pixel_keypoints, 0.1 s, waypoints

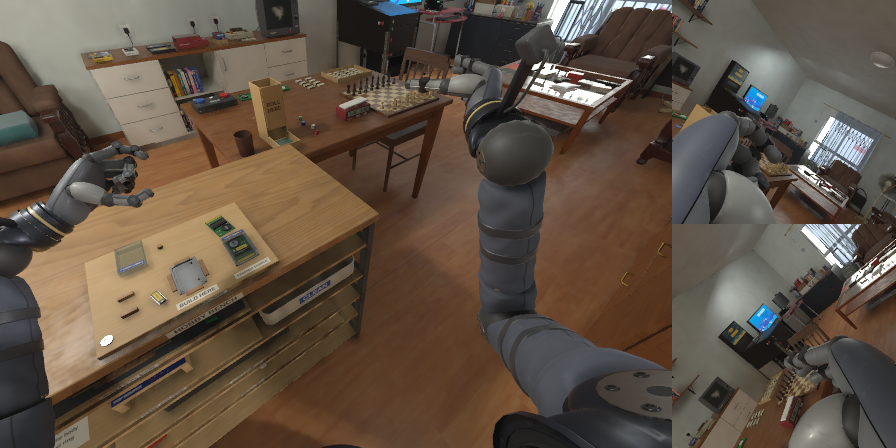R 169 -249 455, -59 -55 59, 80 -49 35, 96, tips 15 -12 123, 21 106 124, 4 106 125, -13 107 122, -28 104 102. L -322 -86 467, 94 -15 29, 25 91 -33, 40, tips 15 -8 120, 15 -82 115, 6 -44 74, -10 -40 66, -22 -39 60. Base. Camera 530, 0 -72 -70

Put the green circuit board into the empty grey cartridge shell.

R669304500 L239431557321449566322413560t500493488i500504493m500500501r500500500l500500500 B500500500
